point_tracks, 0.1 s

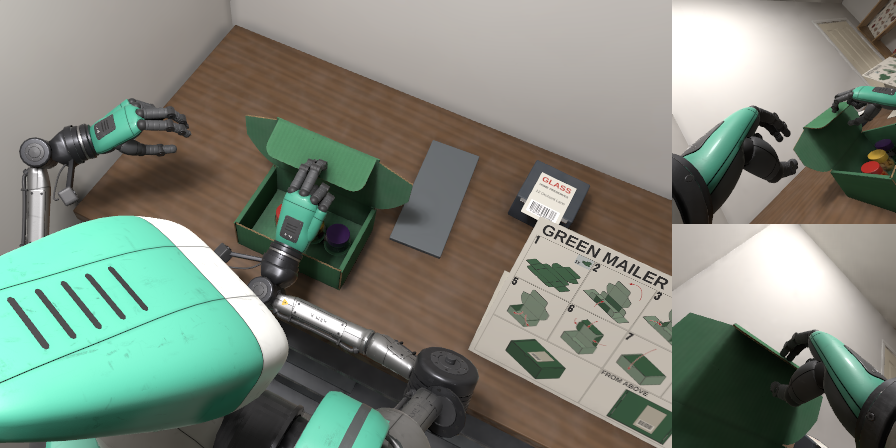R -37 -78 1145, 41 -60 68, 15 -70 -70, 44, tips 15 23 124, 23 81 122, 6 81 124, -10 39 63, -22 39 58. L -282 -150 1120, 75 7 65, -57 57 60, 37, tips 15 -21 124, 24 -73 125, 6 -72 125, -10 -40 66, -22 -39 60. Base. Camera 1124, 5 -52 -85
0: (283.8, 219.7, 1.063)
1: (312.5, 192.5, 1.167)
2: (317.0, 166.3, 1.122)
3: (0.015, 0.023, 0.124)
4: (0.023, 0.081, 0.122)
5: (0.006, 0.081, 0.124)
6: (-0.010, 0.039, 0.063)
7: (-0.022, 0.039, 0.058)
10: (107.5, 126.1, 1.042)
11: (168.2, 148.1, 1.137)
12: (181.7, 127.3, 1.103)
13: (0.015, -0.021, 0.124)
14: (0.024, -0.073, 0.125)
15: (0.006, -0.072, 0.125)
16: (-0.010, -0.040, 0.066)
17: (-0.022, -0.039, 0.060)
base: (0.000, 0.000, 0.000)

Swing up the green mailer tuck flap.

0: (284.6, 219.1, 1.067)
1: (312.9, 192.5, 1.172)
2: (317.5, 167.6, 1.130)
4: (0.025, 0.081, 0.123)
5: (0.007, 0.075, 0.125)
6: (-0.010, 0.039, 0.064)
7: (-0.022, 0.039, 0.060)
10: (107.6, 125.8, 1.042)
11: (168.2, 147.9, 1.138)
12: (181.8, 127.0, 1.104)
14: (0.024, -0.072, 0.125)
17: (-0.021, -0.039, 0.059)
